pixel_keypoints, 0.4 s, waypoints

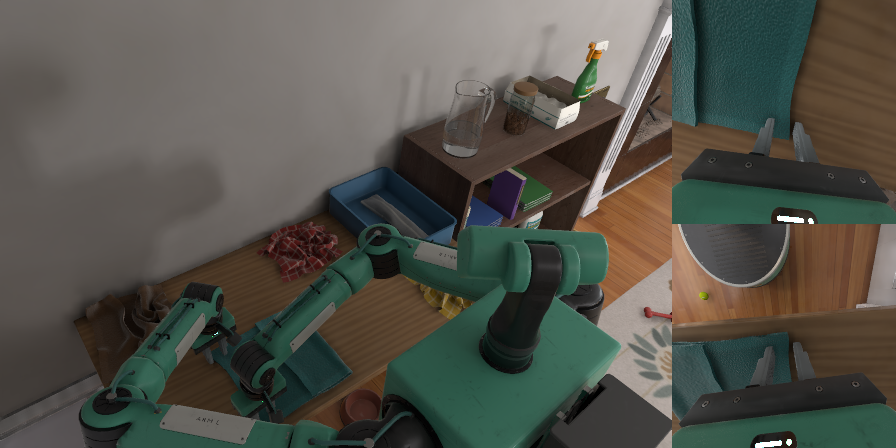R -163 427 1224, 0 73 69, -76 45 -48, 28. L -293 318 1342, 0 73 68, -76 44 -47, 28. Base. Camera 1158, 4 -75 -66

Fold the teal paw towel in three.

R422744503435776503418795503 L373650503372702503389686503 B500500500
